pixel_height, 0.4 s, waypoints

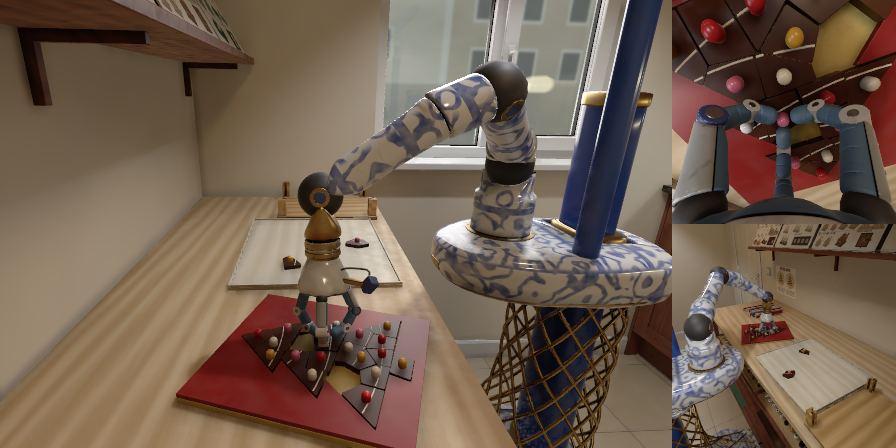R -9 411 593, 5 99 -13, -90 -1 -43, 17, tips 0 -17 132, 15 8 133, -14 8 132. Base. Camera 435, 1 32 95, 100 -2 0

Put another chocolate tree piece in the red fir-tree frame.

R322315056500494501502t500499501i501501500m499501500 B500500500
